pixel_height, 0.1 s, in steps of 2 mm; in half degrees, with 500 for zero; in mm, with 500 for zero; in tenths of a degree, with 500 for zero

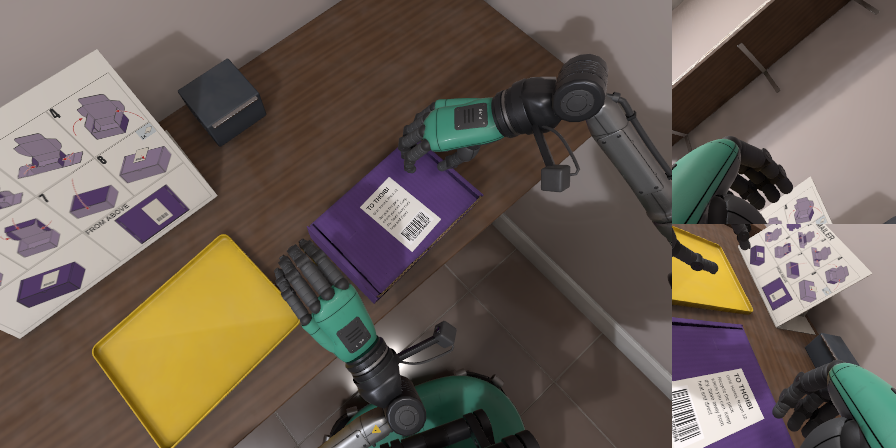R 126 546 271, -13 99 2, -99 -14 8, 33, tips 12 24 125, 23 73 125, 3 71 125, -13 71 121, -28 73 110. L -55 516 114, -57 35 74, 21 94 -28, 42, tips 15 -18 124, 21 -75 125, 4 -76 125, -12 -76 122, -27 -78 109. Base. Camera 1449, -3 95 31, 100 3 0

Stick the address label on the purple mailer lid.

R464145459500506507512t501492500i499504500m501505499r500505500l501505499 L308259466t500500500i500500500m500500500r500500500l500500500
